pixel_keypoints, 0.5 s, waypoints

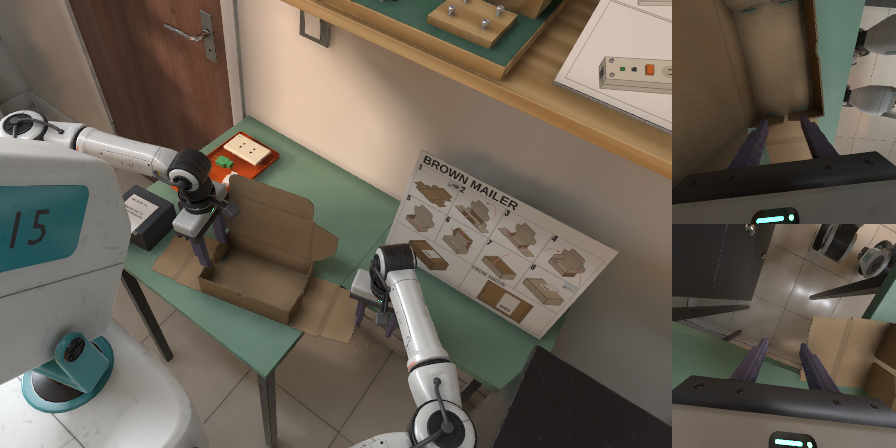R 85 224 1025, -8 61 79, -93 -33 16, 59. L -277 58 1042, -5 60 80, -37 73 -58, 59. Base. Camera 955, 9 -61 -79

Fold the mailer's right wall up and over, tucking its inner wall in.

R538590476548642478510621479 L370495519368565514388523518 B500500500
